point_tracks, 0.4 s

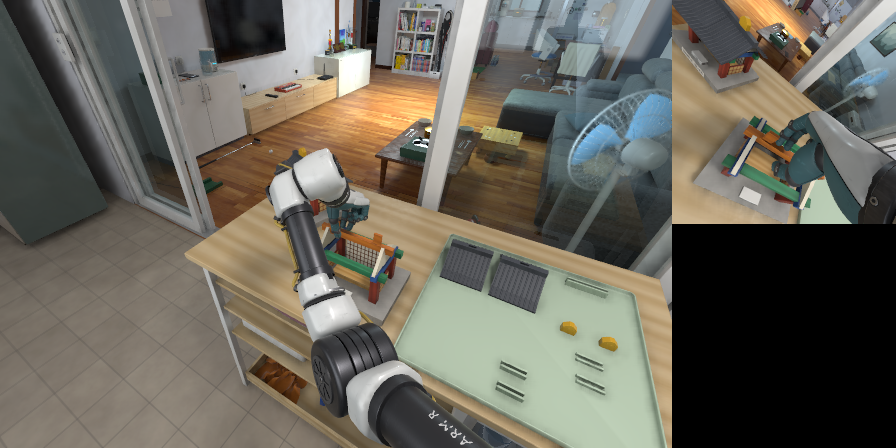R 15 11 733, 0 80 60, 53 -51 68, 23, tips 15 28 124, 24 66 125, 6 66 125, -10 40 66, -21 39 59. Base. Camera 630, 1 -80 -60
0: (342.3, 183.0, 0.661)
1: (336.6, 232.4, 0.719)
2: (346.0, 222.8, 0.748)
3: (0.015, 0.028, 0.124)
4: (0.024, 0.066, 0.125)
5: (0.006, 0.066, 0.125)
6: (-0.010, 0.040, 0.066)
7: (-0.021, 0.039, 0.059)
base: (0.000, 0.000, 0.000)

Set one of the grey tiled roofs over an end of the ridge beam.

0: (347.7, 181.1, 0.650)
1: (341.4, 231.4, 0.708)
2: (350.8, 221.7, 0.738)
3: (0.015, 0.027, 0.124)
5: (0.006, 0.067, 0.125)
6: (-0.010, 0.040, 0.065)
7: (-0.022, 0.039, 0.059)
